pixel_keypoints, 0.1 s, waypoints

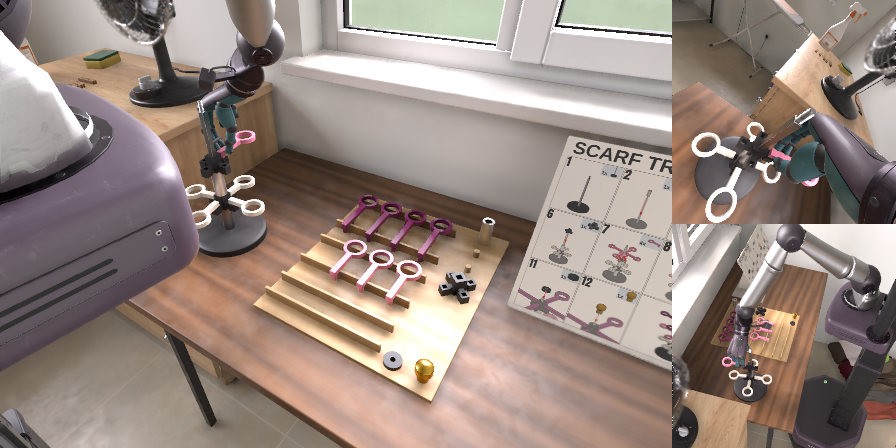R -224 -156 811, 0 79 61, -85 -32 41, 7, tips 15 34 124, 23 56 125, 7 58 125, -10 43 56, -22 42 51. Base. Camera 563, -3 -79 -61

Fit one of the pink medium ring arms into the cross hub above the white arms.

R377298505391389507384385503t502514495i499492497m499494497r500500500l501499501 B500500500
